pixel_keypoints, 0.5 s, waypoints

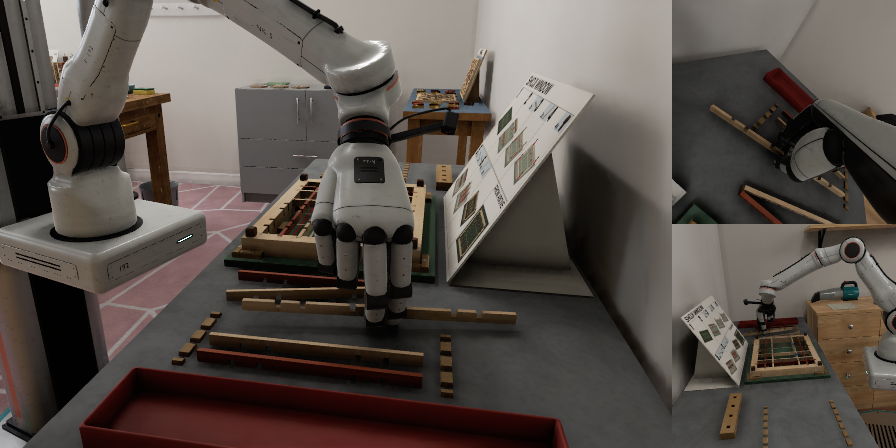R 54 100 616, 0 94 33, -1 33 -94, 1, tips 22 56 175, 33 79 177, 9 78 177, -14 61 79, -31 59 72. Camera 314, 0 -94 -34

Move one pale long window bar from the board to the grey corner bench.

R547482502544618499544628506t500501500i500499500m500499500r500500500l501500500
